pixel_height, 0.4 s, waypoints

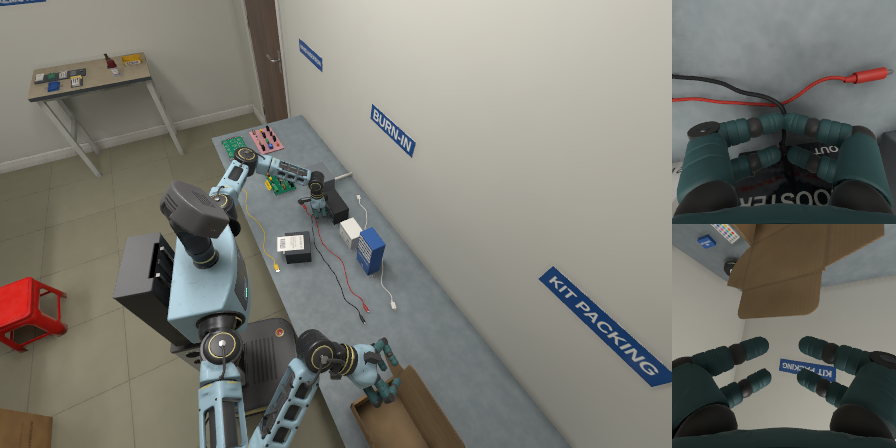R 151 752 158, 81 57 -9, 1 14 99, 25, tips 19 -20 109, 19 20 109, -19 20 109, -19 -20 109. L -66 1118 960, 1 100 1, -28 0 96, 0, tips 19 5 109, 19 -6 109, -19 -10 108, -19 11 108. Base. Camera 1146, 2 78 63, 100 -2 0

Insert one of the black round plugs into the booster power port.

R395374393500500500501t500500499i500500500m500500500r500500500 L317214025500500501515t500510500i500491500m500494501r500506501 B500500500
